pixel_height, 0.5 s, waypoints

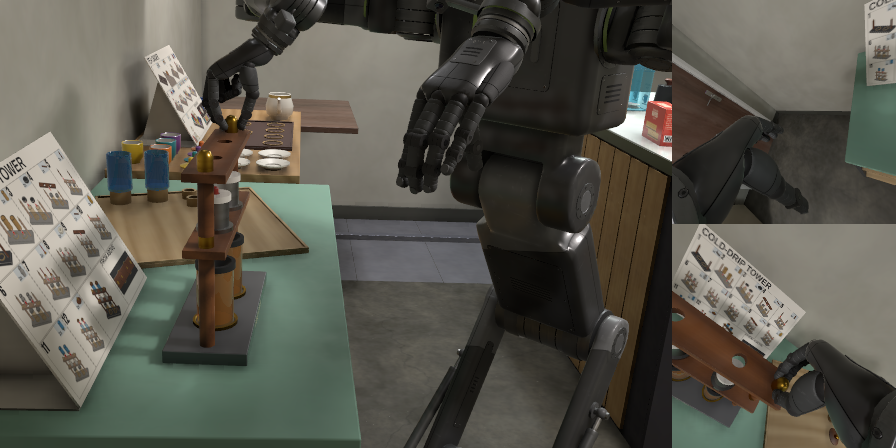R -163 231 1211, -1 100 0, -100 -1 -4, 13, tips 15 31 124, 24 58 126, 6 59 126, -10 43 56, -22 41 51. L 121 184 753, 0 100 0, 69 0 72, 96, tips 15 12 123, 21 -106 124, 4 -106 125, -13 -107 122, -28 -104 102. Base. Camera 528, 1 31 95, 100 -4 0

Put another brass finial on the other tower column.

R230121295500500500503t500498500i500502500m500502500r500499500l501499500 L443167344 B500500500
